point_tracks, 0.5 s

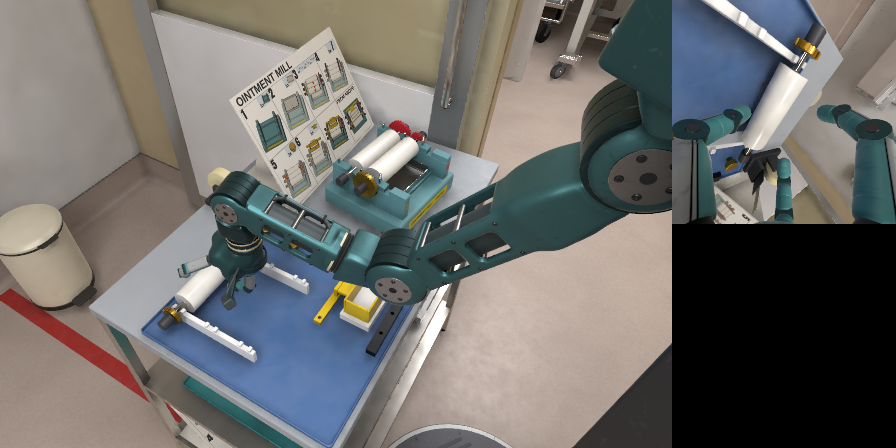R -233 80 924, -57 29 77, -65 -73 -21, 88, tips 0 -52 153, 45 26 152, -45 26 152. Base. Camera 825, 0 -70 -72
0: (238.4, 249.5, 0.831)
1: (232.0, 284.9, 0.935)
2: (192.3, 244.5, 0.913)
3: (0.000, -0.052, 0.153)
4: (0.045, 0.026, 0.152)
5: (-0.045, 0.026, 0.152)
base: (0.000, 0.000, 0.000)

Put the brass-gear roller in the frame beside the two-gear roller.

0: (238.8, 251.2, 0.834)
1: (232.3, 286.2, 0.938)
2: (192.6, 245.9, 0.915)
3: (0.000, -0.053, 0.153)
4: (0.045, 0.026, 0.153)
5: (-0.046, 0.026, 0.152)
base: (0.000, 0.000, -0.001)
